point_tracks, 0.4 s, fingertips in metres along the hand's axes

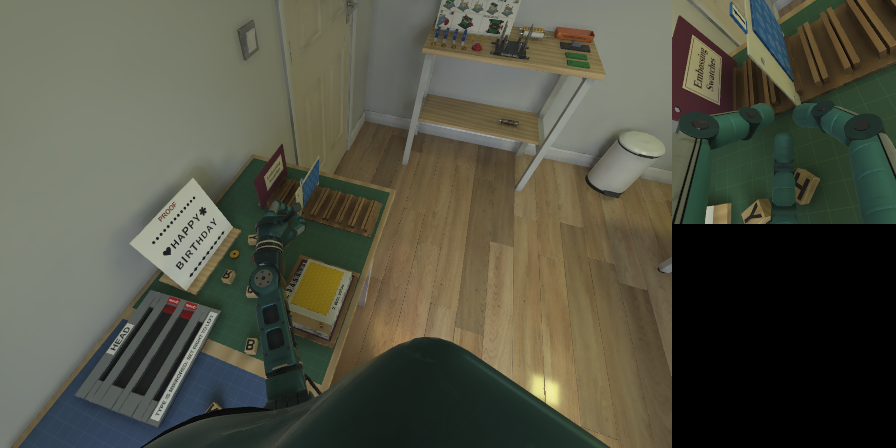R -127 -20 843, 17 -36 92, 32 90 29, 20, tips 0 -18 152, 15 9 152, -16 9 153. Base. Head -52 52. Camera 737, 0 -62 -78
0: (272.9, 232.7, 0.733)
1: (285.6, 208.8, 0.837)
2: (291.0, 222.1, 0.849)
3 thumb: (0.000, -0.018, 0.152)
4 index: (0.015, 0.009, 0.152)
5 middle: (-0.016, 0.009, 0.153)
base: (0.000, 0.000, 0.000)
head: (-0.900, 0.902)

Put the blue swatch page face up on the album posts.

0: (267.3, 226.6, 0.744)
1: (285.4, 204.7, 0.847)
2: (290.0, 218.3, 0.857)
3 thumb: (0.000, -0.019, 0.152)
5 middle: (-0.017, 0.010, 0.152)
